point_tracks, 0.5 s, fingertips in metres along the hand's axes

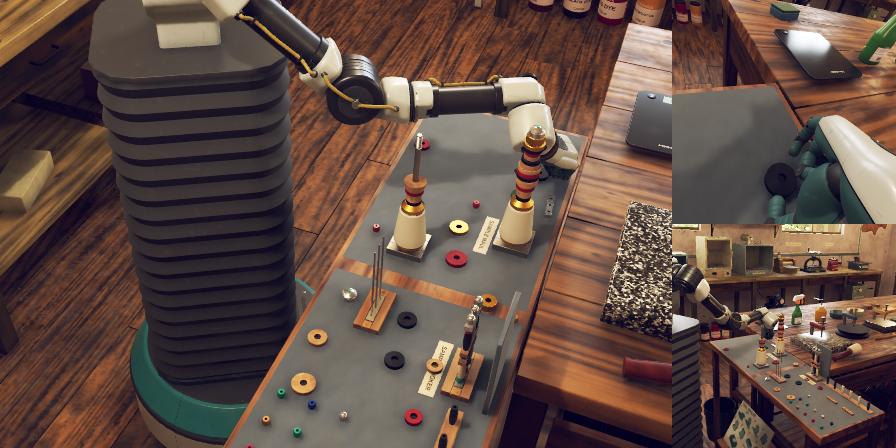R 399 -105 1637, -14 50 86, 92 -26 30, 29, tips 16 16 107, 16 78 108, 6 43 74, -10 40 66, -21 39 60. Base. Camera 1895, 1 -74 -67
0: (560.6, 133.7, 1.534)
1: (527.3, 172.7, 1.630)
2: (548.4, 166.6, 1.645)
3 thumb: (0.016, 0.016, 0.107)
4 index: (0.016, 0.078, 0.108)
5 middle: (0.006, 0.043, 0.074)
6 ring: (-0.010, 0.040, 0.066)
7 little: (-0.021, 0.039, 0.060)
base: (0.000, 0.000, 0.000)

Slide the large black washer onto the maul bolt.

0: (559.1, 140.8, 1.546)
1: (527.6, 178.6, 1.642)
2: (545.5, 173.4, 1.655)
3 thumb: (0.016, 0.021, 0.107)
4 index: (0.016, 0.073, 0.108)
